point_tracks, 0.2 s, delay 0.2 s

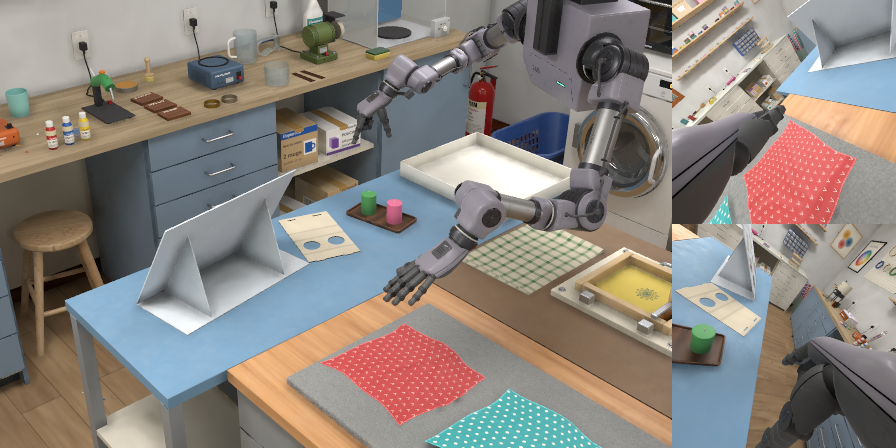R 106 -266 2644, 0 87 49, -95 16 -28, 72, tips 15 -12 123, 26 105 125, 5 44 74, -11 40 66, -27 38 59. L 206 152 1891, 0 87 49, 95 -16 28, 30, tips 56 -104 74, 30 -144 97, 5 -153 102, -20 -145 98, -44 -119 89. Base. Camera 1212, 0 -87 -49
0: (370.6, 98.3, 2.586)
1: (383.9, 133.6, 2.657)
2: (355.7, 137.5, 2.631)
3: (0.015, -0.012, 0.123)
4: (0.026, 0.105, 0.125)
5: (0.005, 0.044, 0.074)
6: (-0.011, 0.040, 0.066)
7: (-0.027, 0.038, 0.059)
10: (432.4, 245.4, 1.832)
11: (439.9, 290.9, 1.898)
12: (419.0, 295.0, 1.884)
13: (0.056, -0.104, 0.074)
14: (0.030, -0.144, 0.097)
15: (0.005, -0.153, 0.102)
16: (-0.020, -0.145, 0.098)
17: (-0.044, -0.119, 0.089)
base: (0.000, 0.000, 0.000)

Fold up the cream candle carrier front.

0: (355.8, 96.1, 2.597)
1: (363.0, 134.1, 2.659)
2: (338.3, 133.2, 2.641)
3: (0.015, -0.002, 0.124)
4: (0.025, 0.095, 0.126)
7: (-0.027, 0.038, 0.060)
10: (423.8, 247.3, 1.872)
11: (434.5, 291.9, 1.935)
12: (412.9, 295.3, 1.927)
14: (0.030, -0.143, 0.097)
15: (0.005, -0.154, 0.102)
16: (-0.021, -0.145, 0.097)
17: (-0.044, -0.121, 0.086)
